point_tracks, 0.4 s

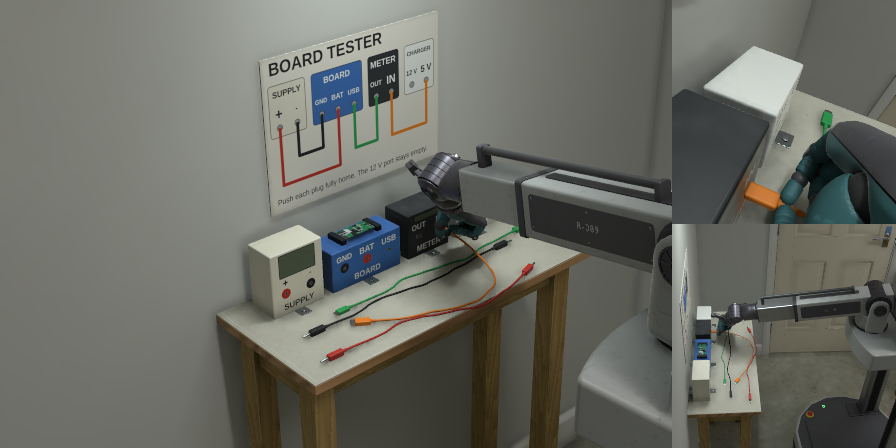R 224 26 2124, -24 72 65, 81 -22 54, 0, tips 17 39 103, 19 55 103, 7 34 80, -8 30 72, -17 31 64. Base. Camera 1041, -4 -89 -46
0: (467.5, 191.1, 2.047)
1: (444.2, 237.4, 2.119)
2: (451.8, 235.1, 2.130)
3: (0.017, 0.039, 0.103)
4: (0.019, 0.055, 0.103)
5: (0.007, 0.034, 0.080)
6: (-0.008, 0.030, 0.072)
7: (-0.017, 0.031, 0.064)
base: (0.000, 0.000, 0.000)

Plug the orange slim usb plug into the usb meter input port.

0: (466.0, 190.9, 2.049)
1: (442.0, 237.6, 2.119)
2: (451.6, 234.7, 2.133)
3: (0.017, 0.031, 0.105)
4: (0.018, 0.065, 0.105)
5: (0.007, 0.035, 0.084)
6: (-0.009, 0.031, 0.078)
7: (-0.017, 0.031, 0.069)
